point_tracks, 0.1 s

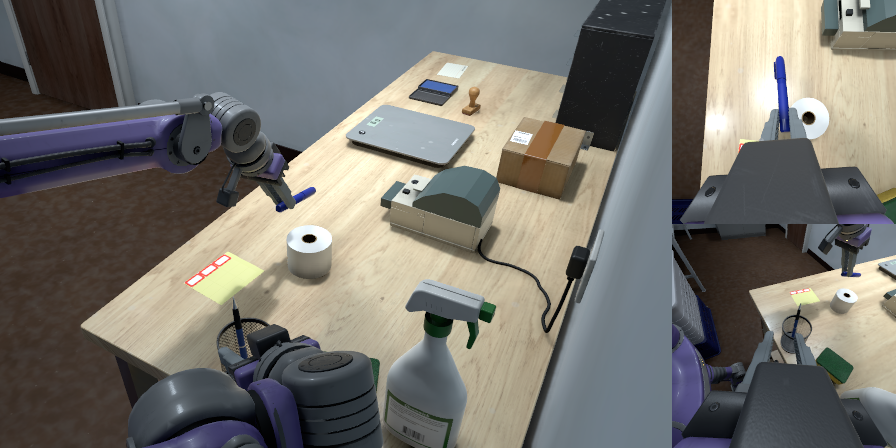R -105 143 633, -43 2 90, 86 -29 42, 30. L -94 -42 1008, 25 44 86, 91 20 -37, 14. Camera 692, 2 -81 -59
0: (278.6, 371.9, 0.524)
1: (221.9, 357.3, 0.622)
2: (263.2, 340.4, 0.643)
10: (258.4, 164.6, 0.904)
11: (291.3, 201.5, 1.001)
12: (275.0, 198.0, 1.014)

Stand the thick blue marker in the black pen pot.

0: (278.5, 372.1, 0.524)
1: (221.9, 357.4, 0.622)
2: (263.1, 340.5, 0.643)
10: (259.9, 152.8, 0.862)
11: (286.9, 200.1, 0.954)
12: (276.5, 198.5, 0.961)
